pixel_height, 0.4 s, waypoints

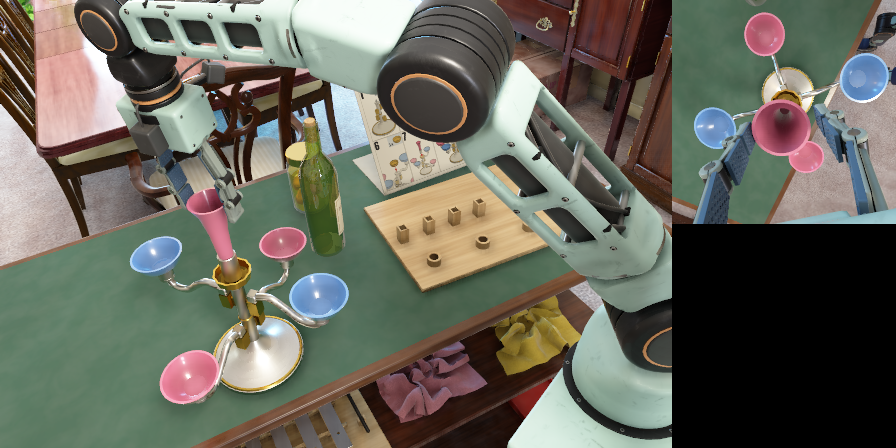R -230 447 597, 5 99 12, 89 1 -45, 73. Base. Camera 819, -7 65 76, 99 10 0

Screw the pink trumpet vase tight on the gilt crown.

R208199373492401500500
